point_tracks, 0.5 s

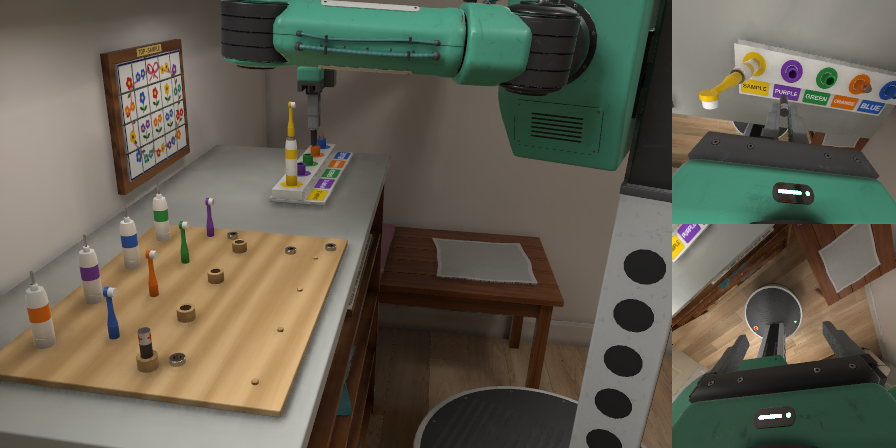R 310 -420 1288, -1 93 38, 53 -31 79, 110. L -46 -219 1267, -1 92 39, 17 -38 91, 12. Base. Camera 426, 2 -93 -38
0: (483.1, -29.2, 1.243)
1: (466.6, 32.3, 1.237)
2: (487.1, 29.0, 1.339)
10: (313.1, 63.5, 1.221)
11: (314.9, 119.2, 1.282)
12: (311.8, 122.6, 1.253)
base: (0.000, 0.000, 0.000)

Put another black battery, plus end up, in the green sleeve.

0: (483.2, -29.2, 1.244)
1: (466.7, 32.2, 1.238)
2: (487.1, 29.0, 1.340)
10: (307.8, 70.8, 1.319)
11: (309.0, 122.7, 1.376)
12: (307.1, 124.7, 1.357)
